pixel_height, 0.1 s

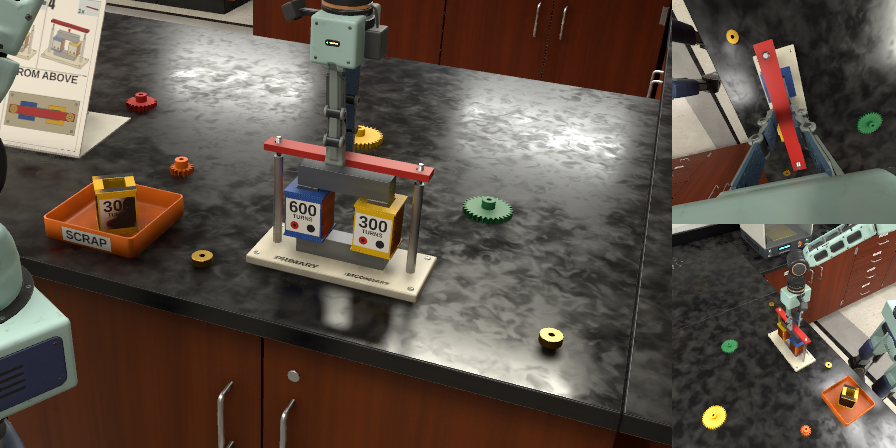R 27 468 1059, 0 100 -1, 35 0 94, 25. Base. Camera 649, 2 48 87, 100 -5 0

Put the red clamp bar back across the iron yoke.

R339151171500500500476 B500500500
